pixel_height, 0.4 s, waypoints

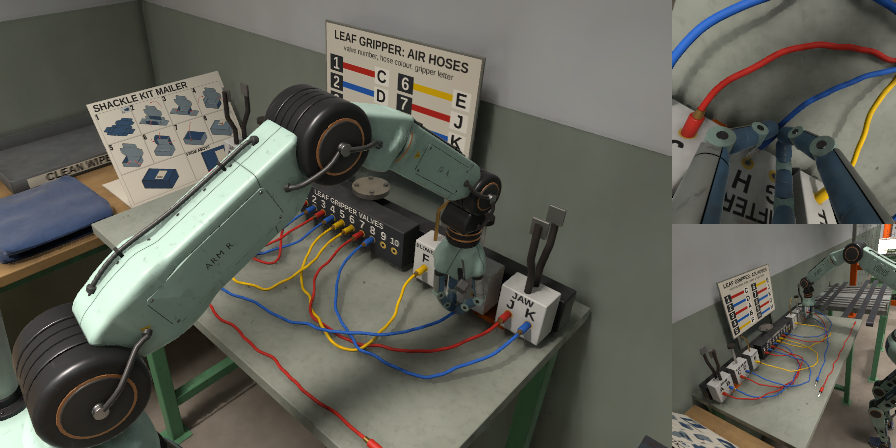R 217 694 788, -1 100 -1, -78 0 62, 4, tips 0 -16 145, -1 1 145, -12 7 145. Base. Camera 752, 0 54 84, 100 0 0

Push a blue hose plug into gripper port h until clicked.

R445308054499507501498t500503499i496496496m504498497 B500500500
